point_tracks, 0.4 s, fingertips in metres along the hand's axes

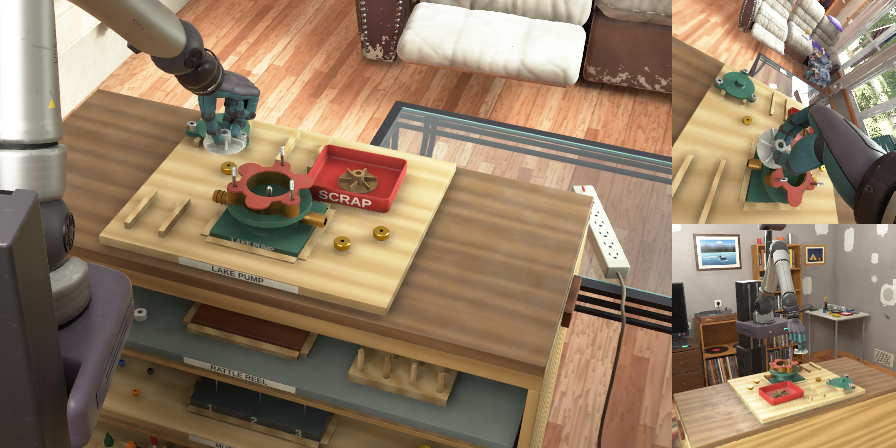R -175 -147 1768, -2 79 62, 56 -50 66, 14, tips 15 31 124, 24 60 125, 6 59 125, -10 43 56, -22 42 50. Camera 1107, 3 -80 -60
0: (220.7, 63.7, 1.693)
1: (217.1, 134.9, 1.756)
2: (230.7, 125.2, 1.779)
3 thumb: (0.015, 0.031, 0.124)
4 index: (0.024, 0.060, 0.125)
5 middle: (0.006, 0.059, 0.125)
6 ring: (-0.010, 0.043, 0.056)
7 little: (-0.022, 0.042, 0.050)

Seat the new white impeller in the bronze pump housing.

0: (264.6, 86.0, 1.670)
1: (261.5, 154.9, 1.738)
2: (271.3, 150.1, 1.749)
3 thumb: (0.016, 0.040, 0.122)
4 index: (0.023, 0.055, 0.123)
5 middle: (0.006, 0.055, 0.123)
7 little: (-0.021, 0.042, 0.051)
